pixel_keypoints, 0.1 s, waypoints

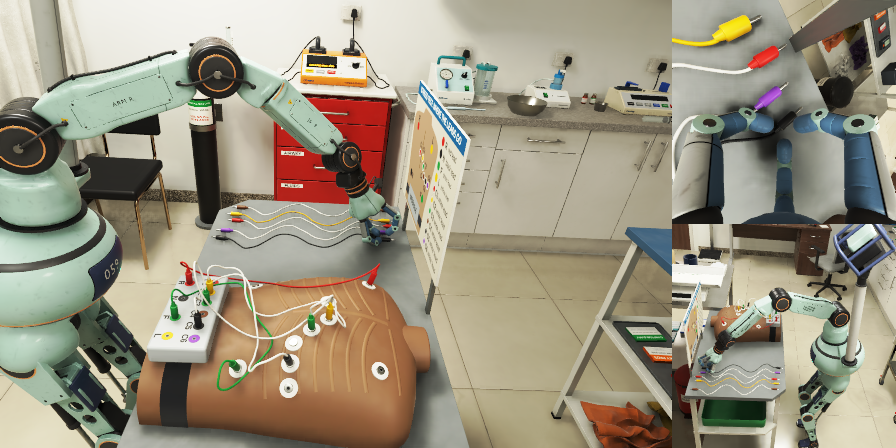R 123 36 1183, 44 78 45, 45 24 -86, 25, tips 0 -21 133, 17 10 133, -17 11 132. Base. Camera 631, 6 -86 -50

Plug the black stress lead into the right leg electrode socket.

R527467503540517506551526500t500500501i500500500m500500500 B500501500
